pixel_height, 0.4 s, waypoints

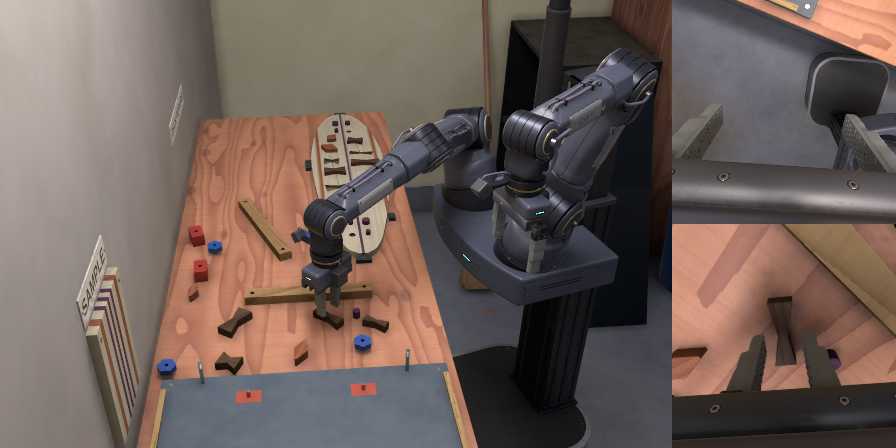R -38 1036 1270, 0 100 0, 65 0 76, 33. L 304 771 1101, 0 100 0, -33 0 95, 110. Base. Camera 1080, -1 54 84, 100 2 0

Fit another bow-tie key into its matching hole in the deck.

R327312024 L514246308500500500500 B500500500
